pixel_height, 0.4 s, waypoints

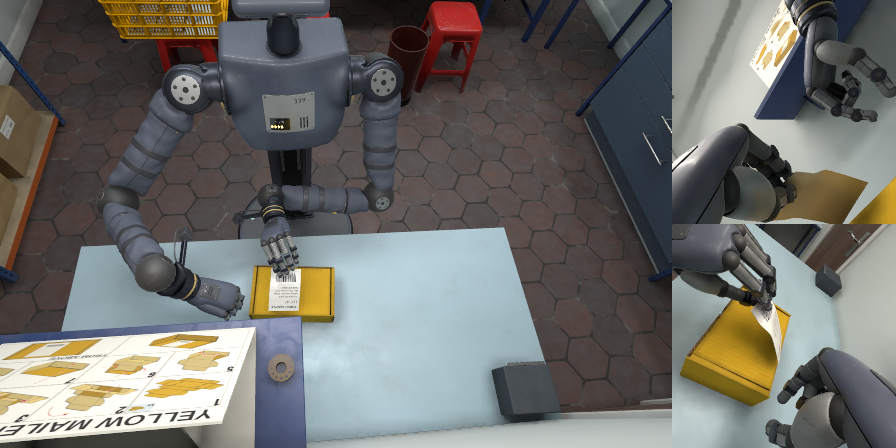R -202 930 259, 0 100 0, 99 0 -14, 10, tips 15 29 124, 15 64 125, 6 44 74, -10 40 66, -22 39 60. L -79 915 335, 37 40 -84, 13 87 47, 0, tips 15 -43 124, 20 -55 126, 4 -52 125, -12 -47 121, -28 -50 109. Base. Camera 1071, 5 89 46, 100 -6 0

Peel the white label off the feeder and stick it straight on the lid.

R228301141500500500501t500500500i500500500m499500500r500500500l500500500 L279271148500507483500t500492497i500507498m500504498r500500500l500500500 B500500500
